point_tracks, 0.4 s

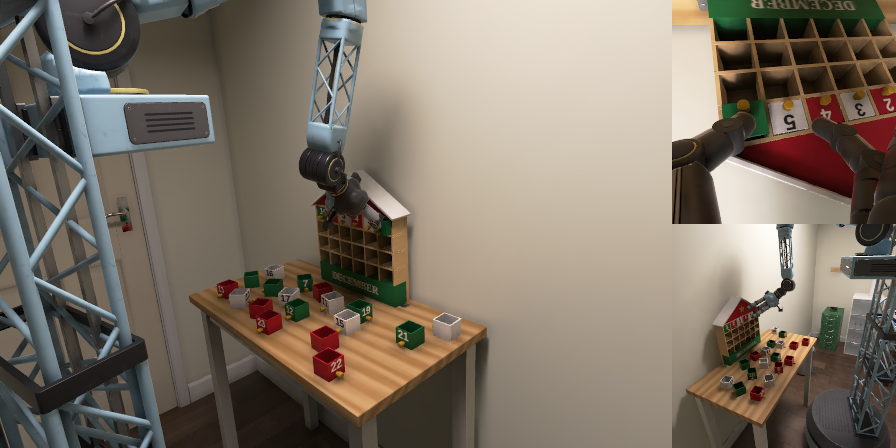R 78 -14 1184, 40 44 81, -75 -35 56, 60, tips 0 -43 176, 30 121 160, 0 40 178, -30 125 157. Camera 562, -7 -97 -25
0: (346.3, 197.7, 1.087)
1: (373.2, 222.8, 1.162)
2: (351.3, 213.3, 1.206)
3: (0.000, -0.043, 0.176)
4: (0.030, 0.121, 0.160)
5: (0.000, 0.040, 0.178)
6: (-0.030, 0.125, 0.157)

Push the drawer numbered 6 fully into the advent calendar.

0: (352.5, 195.2, 1.101)
1: (378.7, 220.3, 1.175)
2: (356.6, 210.8, 1.220)
4: (0.030, 0.125, 0.156)
5: (0.000, 0.041, 0.178)
